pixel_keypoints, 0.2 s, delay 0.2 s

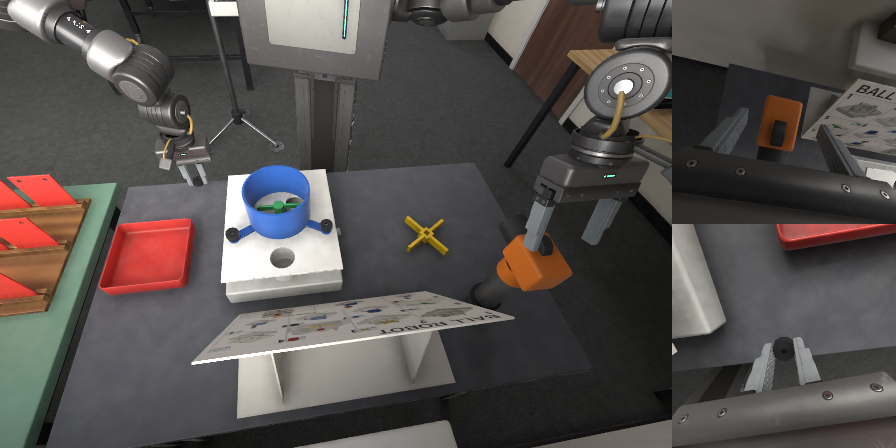R -362 -117 804, -5 58 81, -97 17 -18, 25. L 333 20 452, 1 86 51, -99 9 -12, 88. Base. Camera 667, 5 -58 -81

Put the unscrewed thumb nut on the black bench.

R351397545370447536363448543 L758402499691524500756514499
